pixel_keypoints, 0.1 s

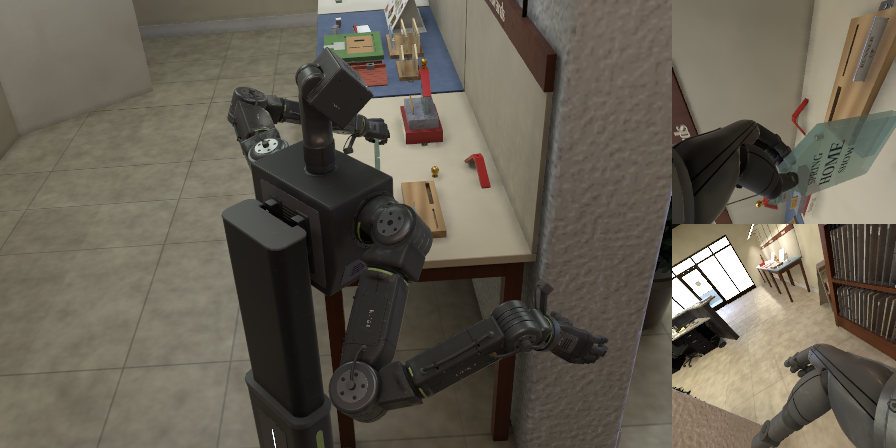R 456 196 1328, 38 -8 92, 82 48 -30, 81, tips 13 -10 103, 18 89 104, 3 90 105, -11 90 102, -24 88 86. L 128 -258 2186, 6 17 98, -100 6 5, 7, tips 13 -27 104, 20 -47 105, 5 -47 105, -8 -36 47, -19 -35 42. Base. Camera 1246, -7 -83 -55

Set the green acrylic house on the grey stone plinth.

R735676500715633500765675500 L519361496518379496524378496t499484494i498508497m499508496r500500500l500500500 B500500500
